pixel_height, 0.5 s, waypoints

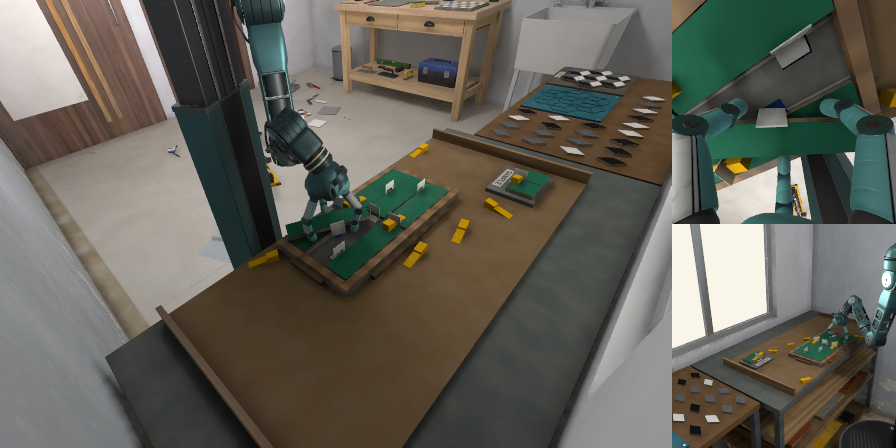R -47 511 618, -1 100 0, -97 -1 25, 95, tips 0 -56 153, 48 28 153, -48 28 153. Base. Camera 563, -4 64 77, 100 7 0

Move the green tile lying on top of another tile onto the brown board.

R329222051500500500474t500515500i488493500m512493500 B500500500
